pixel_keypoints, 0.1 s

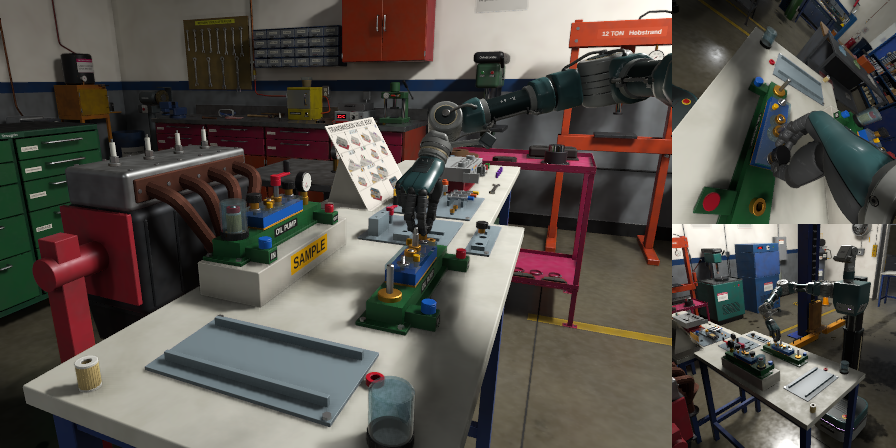R 176 5 977, 1 96 29, -62 24 -75, 21, tips 16 27 124, 24 62 125, 7 64 125, -10 43 56, -22 42 51. Base. Camera 392, -1 -96 -28

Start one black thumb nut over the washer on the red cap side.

R588414501590501491580504510t502518495i499492498m500493497r500500500l500500500 B500500500
